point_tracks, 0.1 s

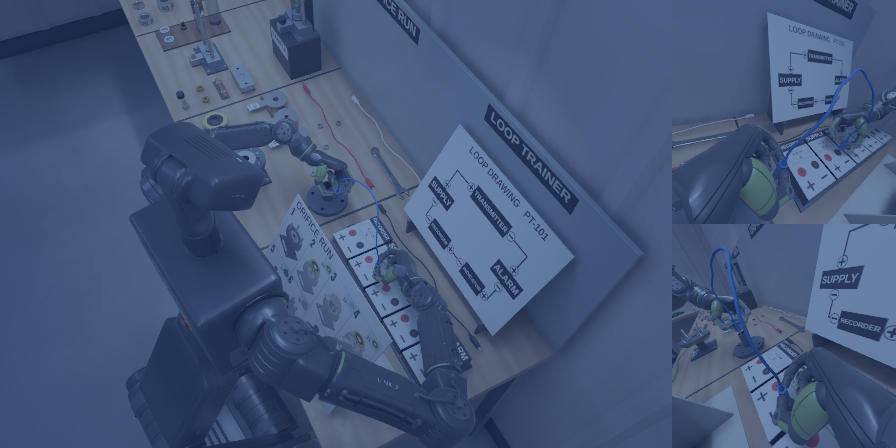R 103 107 1406, -71 9 70, 41 -76 51, 3, tips 17 33 107, 20 56 108, 7 45 63, -10 43 56, -22 42 50. L 6 -70 1465, 17 97 15, -97 19 -13, 1, tips 16 -35 106, 19 -58 107, 7 -45 63, -10 -44 56, -22 -42 51. Base. Camera 1294, -1 -57 -82
0: (413.2, 262.9, 1.322)
1: (373.6, 268.3, 1.400)
2: (376.8, 261.2, 1.412)
3: (0.017, 0.033, 0.107)
4: (0.020, 0.056, 0.108)
5: (0.007, 0.045, 0.063)
6: (-0.010, 0.043, 0.056)
7: (-0.022, 0.042, 0.050)
10: (329.3, 151.9, 1.448)
11: (333.4, 197.3, 1.464)
12: (341.1, 195.8, 1.467)
13: (0.016, -0.035, 0.106)
14: (0.019, -0.058, 0.107)
15: (0.007, -0.045, 0.063)
16: (-0.010, -0.044, 0.056)
17: (-0.022, -0.042, 0.051)
base: (0.000, 0.000, 0.000)

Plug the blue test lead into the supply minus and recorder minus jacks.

0: (412.8, 264.0, 1.326)
1: (373.5, 268.9, 1.405)
2: (376.4, 262.7, 1.415)
3: (0.018, 0.040, 0.102)
4: (0.021, 0.043, 0.099)
6: (-0.010, 0.044, 0.055)
10: (329.2, 151.9, 1.448)
11: (333.5, 197.3, 1.464)
12: (340.8, 195.9, 1.467)
13: (0.017, -0.044, 0.102)
14: (0.021, -0.046, 0.100)
16: (-0.010, -0.044, 0.055)
17: (-0.021, -0.042, 0.051)
